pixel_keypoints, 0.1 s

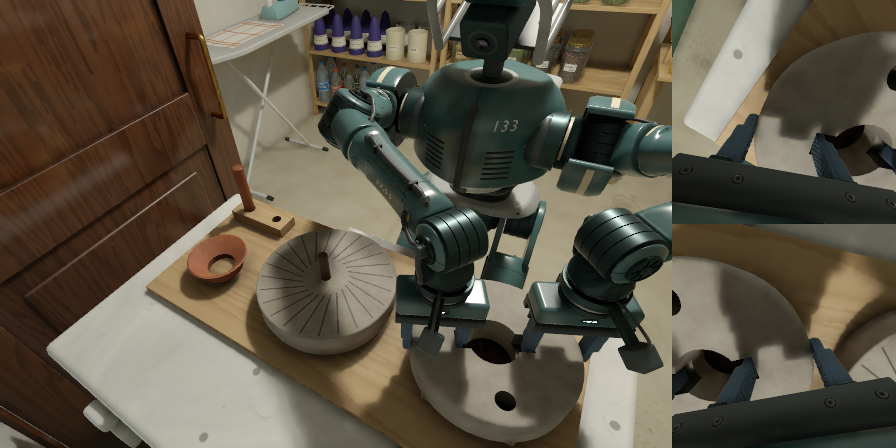R 140 171 553, 7 74 67, -99 -4 14, 62. L 307 175 529, 8 74 67, -99 -3 14, 62. Base. Camera 588, -8 -74 -67

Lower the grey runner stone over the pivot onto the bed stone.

R605589486620670489570664487 L751600485692677486747682489 B500500500
